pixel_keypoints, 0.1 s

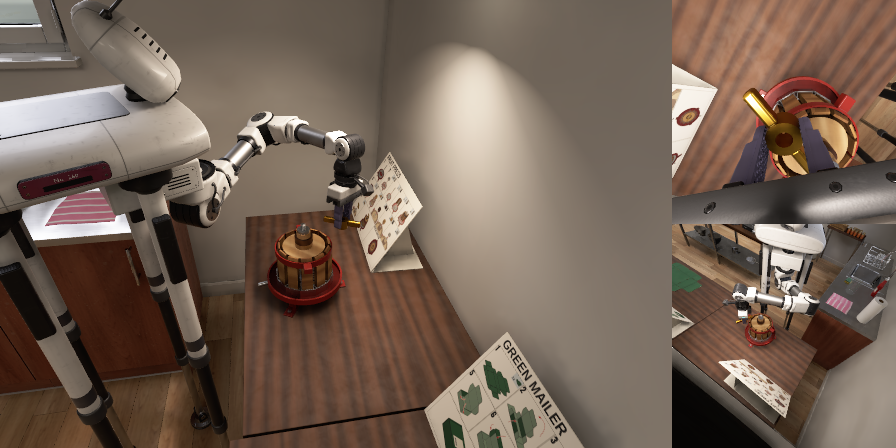R 18 -8 1177, -8 87 48, -58 35 -73, 33. Base. Camera 1730, 2 -82 -57

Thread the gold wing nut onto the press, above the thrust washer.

R491421489491477481486479506 B500500500
